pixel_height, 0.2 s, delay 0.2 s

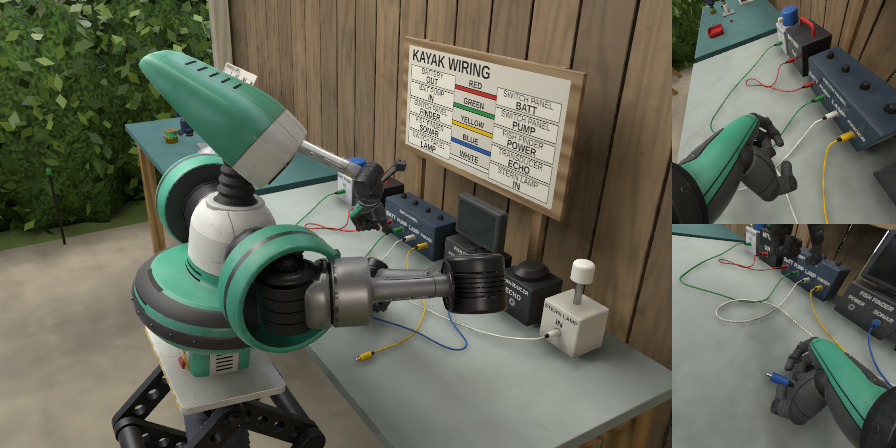R 48 797 1219, -32 93 19, 51 0 86, 12, tips 17 28 106, 17 67 107, 6 43 74, -10 40 66, -21 39 60. L 117 691 1434, 41 91 1, 46 -20 -87, 13, tips 17 -27 106, 18 -67 108, 6 -43 74, -10 -40 66, -21 -39 60. Base. Camera 805, 0 42 91, 100 1 0

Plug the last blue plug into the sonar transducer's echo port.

R357315000500500500501t500500500i500501500m500500500r500500500l500500500 L381232114500500500501t500500500i500500500m500500500r500500499l500500500 B500500500
